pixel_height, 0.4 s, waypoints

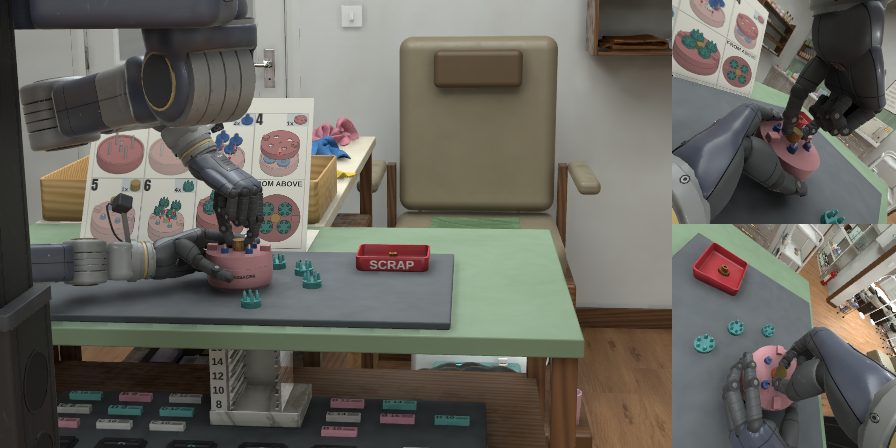R -156 396 1703, 0 100 -1, 91 -1 -41, 7, tips 15 31 125, 16 62 125, 6 45 64, -10 43 57, -22 41 52. L -157 432 1701, 94 25 -22, -28 20 -94, 96, tips 15 10 123, 23 -106 124, 5 -102 126, -12 -101 123, -28 -97 106. Base. Camera 485, 0 22 98, 100 1 0

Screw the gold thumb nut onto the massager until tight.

R238237090500507501506t500495500i500505500m500500501r500500500l500500501 L239262049498500501488t499488502i497506502m499512501r501505500l500499499 B500500500
